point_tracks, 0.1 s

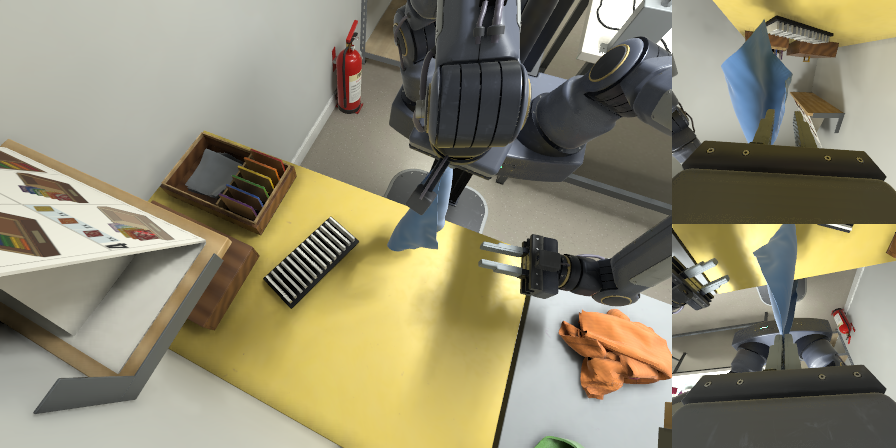R 178 -100 489, 26 1 96, -87 -44 24, 2. L 301 62 628, -96 -21 18, -27 88 -39, 27. Base. Camera 801, -4 -42 -91
0: (458.7, 137.6, 0.373)
1: (456.4, 161.0, 0.486)
2: (443.0, 155.5, 0.491)
10: (551.1, 268.4, 0.606)
11: (484.9, 265.1, 0.619)
12: (486.7, 243.6, 0.637)
base: (0.000, 0.000, 0.000)

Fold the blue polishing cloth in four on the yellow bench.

0: (458.5, 137.5, 0.373)
1: (455.8, 160.7, 0.486)
2: (443.5, 155.7, 0.491)
10: (541.0, 267.6, 0.615)
11: (476.2, 264.1, 0.626)
12: (478.3, 242.9, 0.644)
